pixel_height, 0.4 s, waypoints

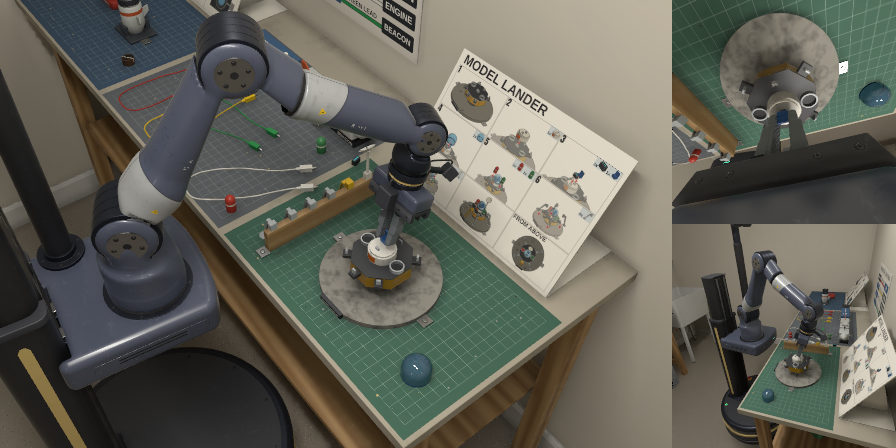R 87 976 869, -22 96 -16, 60 0 -80, 15. Base. Camera 1096, 0 74 68, 100 1 0

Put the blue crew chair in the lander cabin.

R386237109500500500485 B500500500
